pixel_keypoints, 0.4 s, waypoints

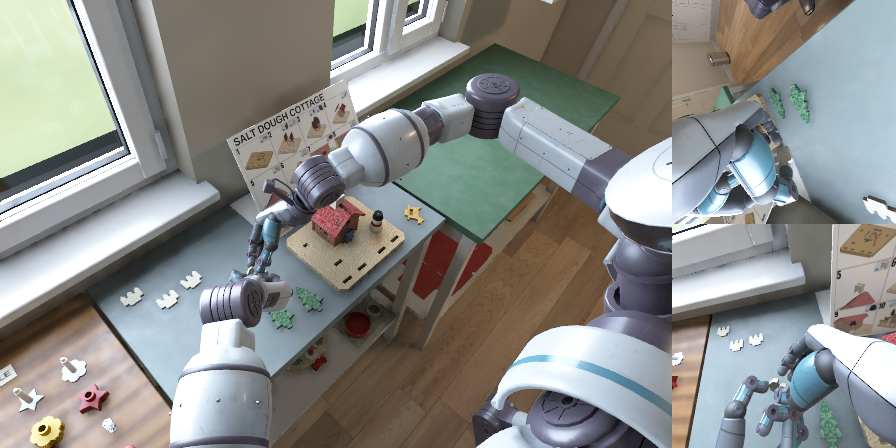R -176 90 975, -33 94 10, -44 -25 86, 20, tips 21 38 153, 30 79 154, 6 79 154. L -181 122 980, -42 -30 86, -84 -24 -49, 22, tips 24 -27 134, 25 -89 135, 8 -50 80. Base. Camera 926, 6 -66 -75

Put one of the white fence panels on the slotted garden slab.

R437491502423571500417560506t500500500i500500501m500500500 L435614500415577504426580496t500497499i500505499m500500500 B500500500
